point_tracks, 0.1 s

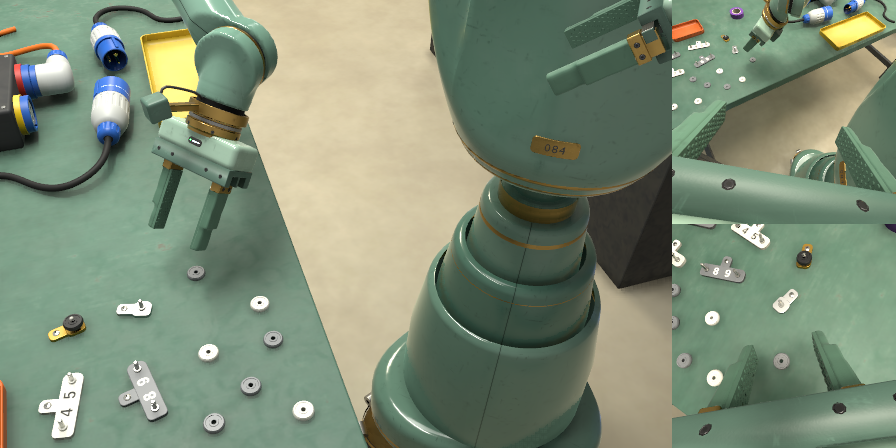R -184 6 831, -35 92 18, -83 -39 40, 55. L 223 -159 668, -76 29 59, 38 -54 75, 110. Camera 650, 0 -73 -69
0: (210.7, 131.5, 0.810)
1: (202.7, 240.7, 0.816)
2: (155.1, 215.7, 0.846)
10: (706.3, -6.8, 0.598)
11: (579.3, 31.3, 0.717)
12: (561.9, 81.0, 0.619)

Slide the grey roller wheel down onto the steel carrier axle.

0: (213.7, 138.7, 0.814)
1: (200.9, 244.6, 0.823)
2: (162.9, 224.5, 0.847)
10: (706.3, -6.7, 0.598)
11: (579.2, 31.4, 0.717)
12: (561.9, 81.0, 0.619)
